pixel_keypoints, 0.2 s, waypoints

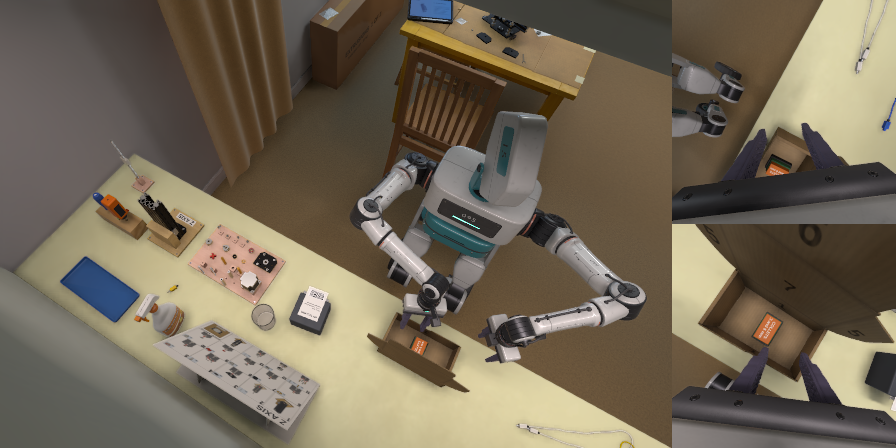R 261 347 1377, -12 64 76, -99 -14 -4, 57. L 484 397 1299, -1 46 89, 14 88 -45, 65. Base. Camera 2233, 1 -46 -89

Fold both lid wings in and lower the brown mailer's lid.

R573614479573633490555640481 L662689471649717475647681471 B500500500
